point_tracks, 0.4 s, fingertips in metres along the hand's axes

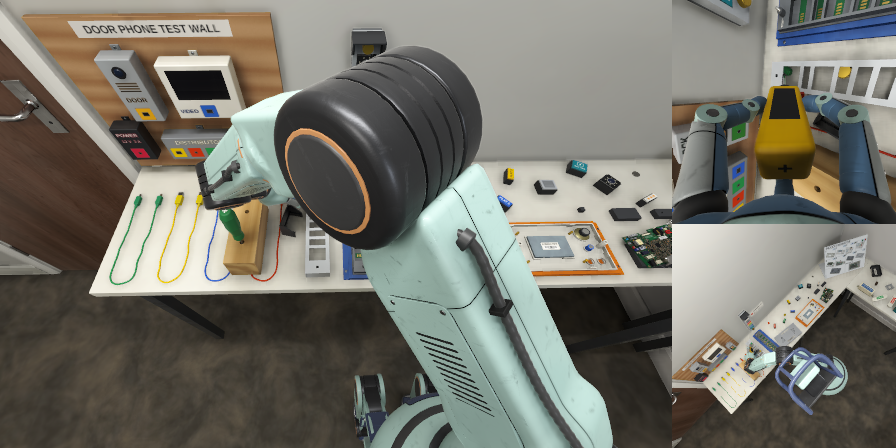R -101 -98 713, 31 -14 94, -36 90 25, 40, tips 0 -29 145, 26 15 146, -22 13 145. Base. Camera 682, 0 -52 -85
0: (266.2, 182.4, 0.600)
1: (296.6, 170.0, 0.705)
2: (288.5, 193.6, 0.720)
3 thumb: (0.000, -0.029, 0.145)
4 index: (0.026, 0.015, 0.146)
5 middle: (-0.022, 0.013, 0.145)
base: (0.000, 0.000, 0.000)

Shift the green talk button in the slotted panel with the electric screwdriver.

0: (268.2, 182.3, 0.600)
1: (297.3, 172.8, 0.707)
2: (291.2, 190.7, 0.718)
3 thumb: (0.001, 0.001, 0.129)
4 index: (-0.010, -0.011, 0.119)
5 middle: (0.003, -0.004, 0.130)
